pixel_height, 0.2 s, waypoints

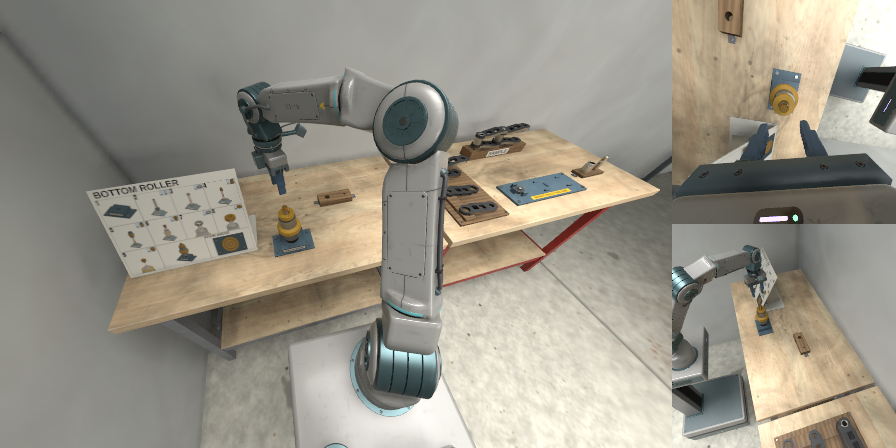R -168 417 517, 0 100 -1, 52 -1 -85, 45. Base. Camera 699, 0 75 66, 100 0 0

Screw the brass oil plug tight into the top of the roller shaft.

done
